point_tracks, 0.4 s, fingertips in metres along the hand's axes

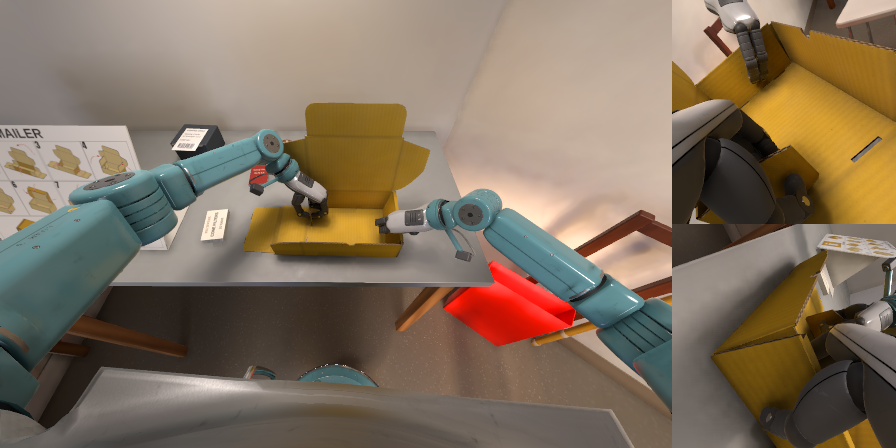R 152 15 630, -2 18 98, -100 -7 -1, 16, tips 17 35 123, 21 65 123, 4 66 124. L -62 -20 664, -1 67 74, -99 -9 7, 0, tips 23 -33 107, 20 -47 106, 6 -45 63. Base. Head 4 55. Camera 554, 0 -57 -82
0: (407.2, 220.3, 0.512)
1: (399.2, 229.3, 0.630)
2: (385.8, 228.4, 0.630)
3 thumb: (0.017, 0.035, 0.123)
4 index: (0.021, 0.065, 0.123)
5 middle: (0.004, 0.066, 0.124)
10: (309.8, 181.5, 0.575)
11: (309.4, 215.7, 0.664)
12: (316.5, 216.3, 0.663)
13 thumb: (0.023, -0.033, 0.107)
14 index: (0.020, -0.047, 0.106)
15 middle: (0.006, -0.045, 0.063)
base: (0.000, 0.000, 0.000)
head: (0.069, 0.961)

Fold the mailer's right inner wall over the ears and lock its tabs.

0: (407.6, 224.0, 0.514)
1: (396.6, 229.2, 0.633)
2: (389.1, 228.7, 0.633)
3 thumb: (0.018, 0.058, 0.113)
4 index: (0.021, 0.055, 0.120)
5 middle: (0.004, 0.063, 0.123)
10: (310.6, 183.6, 0.579)
11: (309.7, 217.7, 0.667)
12: (316.7, 218.4, 0.666)
13 thumb: (0.020, -0.044, 0.100)
14 index: (0.023, -0.033, 0.096)
